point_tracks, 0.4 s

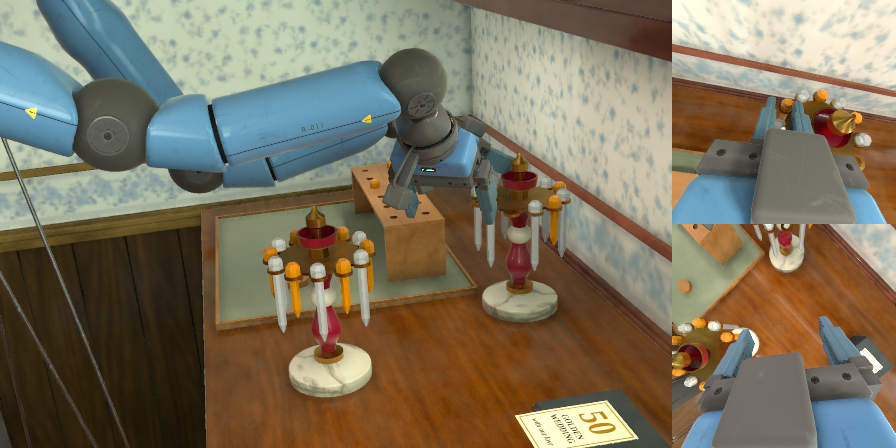R 148 -21 1025, 29 59 76, 91 8 -41, 94. L 293 -95 1326, 89 35 30, 18 34 -92, 25. Base. Camera 637, -8 -93 -36
0: (430.3, 145.5, 0.934)
1: (407.4, 203.6, 1.048)
2: (492.6, 209.9, 1.001)
10: (449.6, 138.6, 1.290)
11: (515.3, 169.7, 1.305)
12: (505.2, 162.5, 1.346)
base: (0.000, 0.000, 0.000)

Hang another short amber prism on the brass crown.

0: (429.9, 145.2, 0.934)
1: (407.1, 203.3, 1.048)
2: (492.3, 209.6, 1.001)
10: (412.8, 125.9, 1.322)
11: (476.8, 158.4, 1.340)
12: (463.4, 150.6, 1.391)
